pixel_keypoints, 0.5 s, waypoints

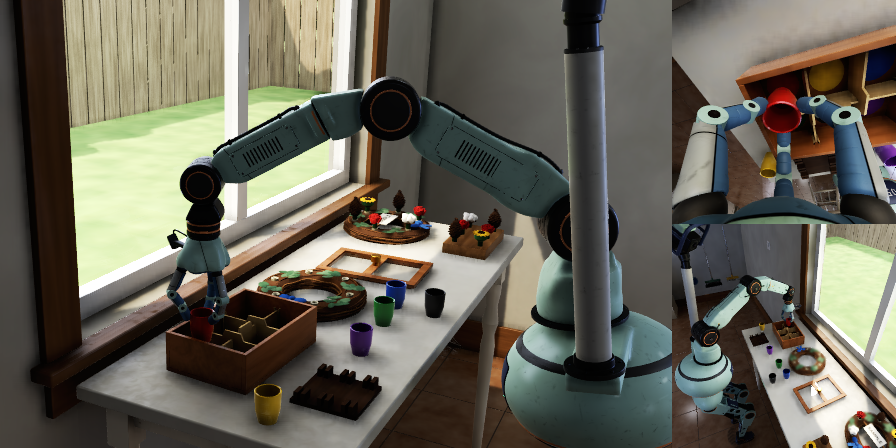R -244 163 1472, -5 95 30, 95 -4 30, 38, tips 0 -29 146, 22 11 147, -23 13 146. Base. Camera 716, 4 -95 -30

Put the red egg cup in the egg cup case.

R368573509356664511379661508t500509497i491493496m508493496 B500500500
